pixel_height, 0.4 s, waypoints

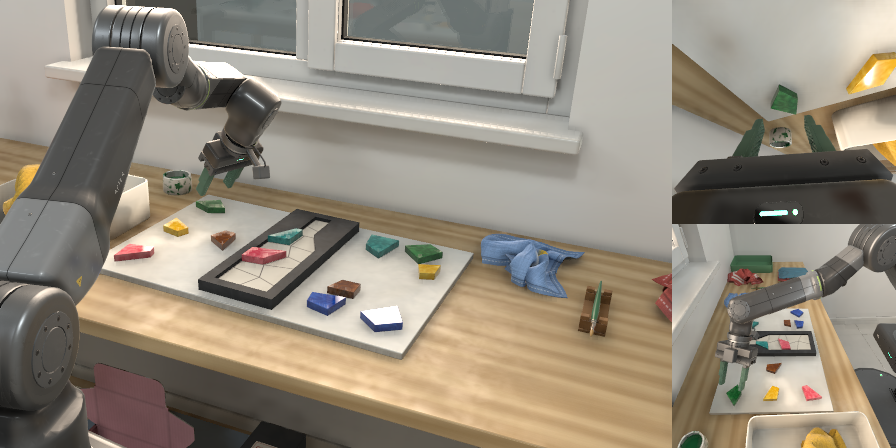R -222 537 1388, -40 82 40, -71 0 -71, 56. Base. Camera 605, 1 41 91, 100 -3 0

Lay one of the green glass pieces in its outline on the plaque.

R210188055506504506500
